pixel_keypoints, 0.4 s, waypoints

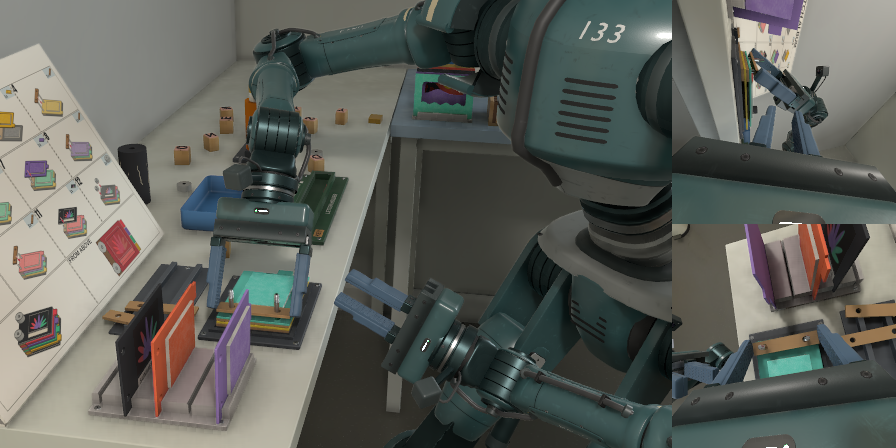R -97 93 933, -11 98 -17, -99 -9 13, 89. L 18 80 934, -86 -48 17, 38 -83 -40, 24. Base. Camera 517, 2 -91 -42

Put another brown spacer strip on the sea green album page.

R431474503461628503376614503 B500500500
